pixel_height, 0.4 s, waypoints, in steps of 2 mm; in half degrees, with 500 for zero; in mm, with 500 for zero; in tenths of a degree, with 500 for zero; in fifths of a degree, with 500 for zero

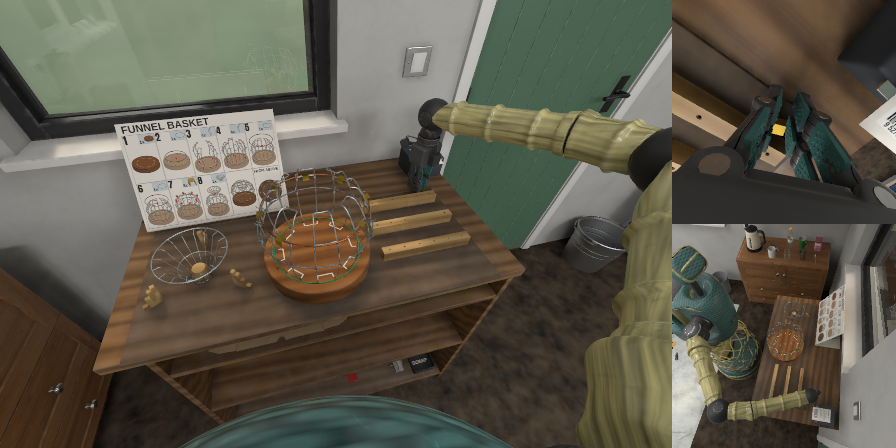R 270 567 772, 0 100 0, 82 0 57, 15. Base. Head -9 44. Camera 1459, 0 70 72, 100 0 0

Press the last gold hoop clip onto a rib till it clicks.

R413183442500468500485 B500500500
